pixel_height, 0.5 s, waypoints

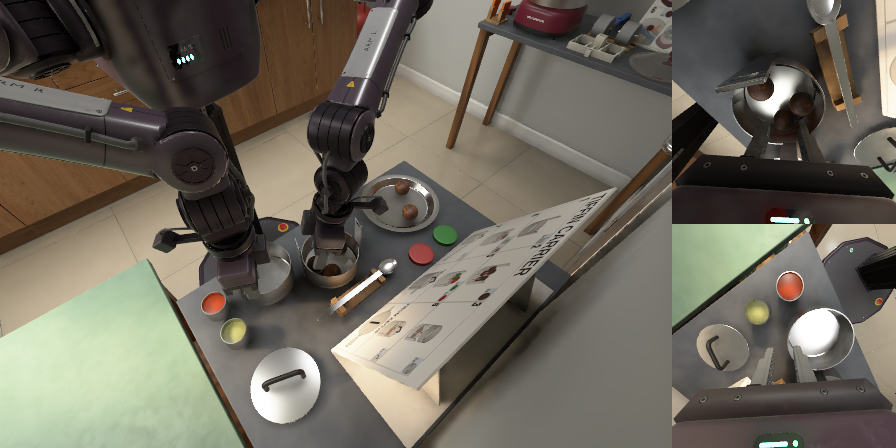R -157 501 268, 0 100 0, -20 0 98, 26. L -51 553 360, -24 97 -4, 10 -2 -99, 39. Camera 612, -2 78 62, 100 3 0

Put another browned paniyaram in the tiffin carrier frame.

R252282111499500499500 L341212149500529481500
